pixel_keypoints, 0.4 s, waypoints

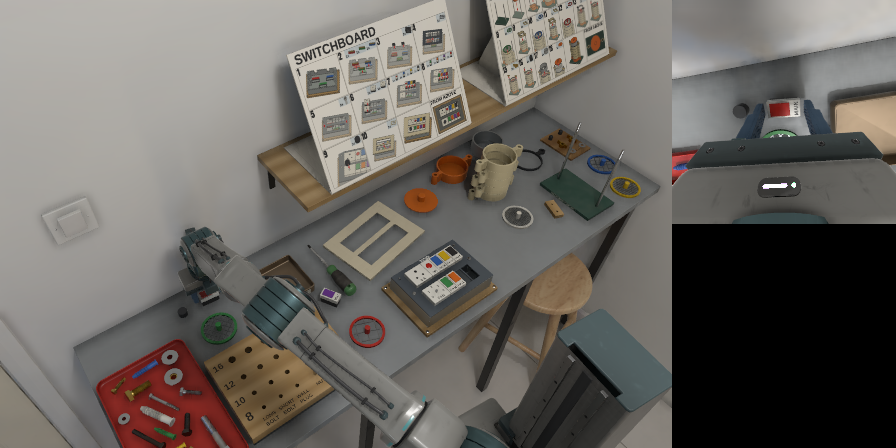R -315 167 1398, -12 53 84, 86 -38 36, 56. Base. Camera 1182, 0 -68 -74

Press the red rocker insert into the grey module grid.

R368567500365606504379595495 B501500500
